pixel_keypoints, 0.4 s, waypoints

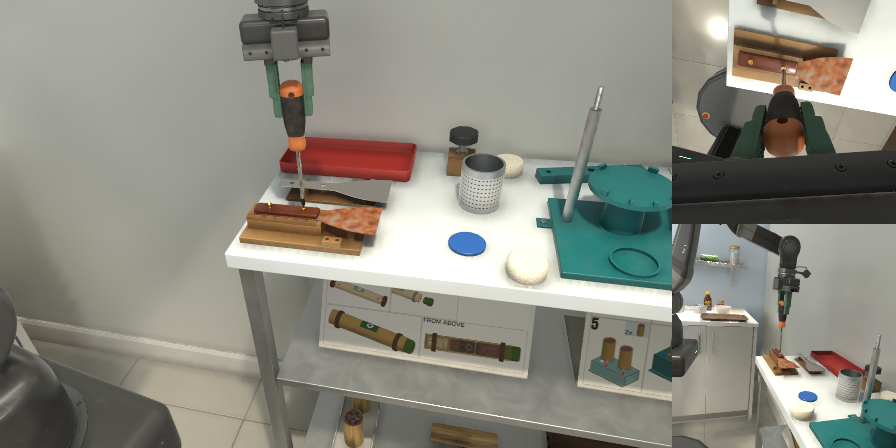R -60 -164 703, 5 82 58, 100 -6 1, 31. Base. Camera 492, -5 -82 -58

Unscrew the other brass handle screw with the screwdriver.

R446189503451320512459326493 B501500500
